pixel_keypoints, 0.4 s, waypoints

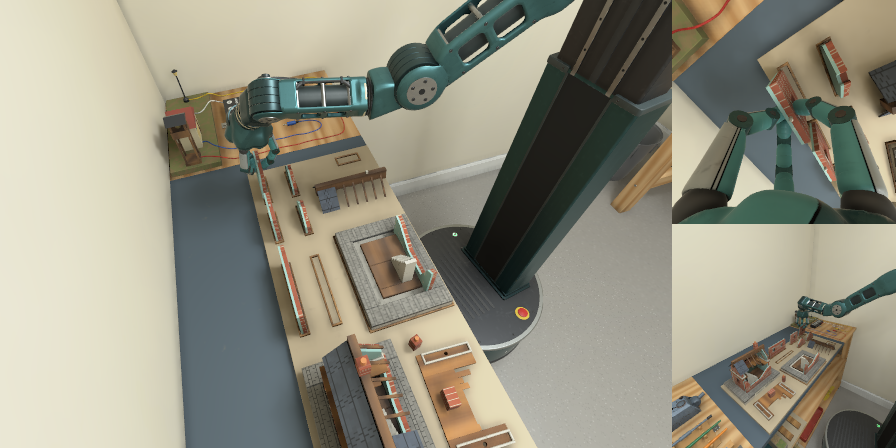R -192 -138 865, -8 53 85, 74 60 -30, 5, tips 0 -4 150, 17 10 151, -7 4 146. Base. Camera 705, -4 -60 -80

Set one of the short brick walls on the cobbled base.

R410346486413400489422410486t500521486i470483480m517491487 B500500500
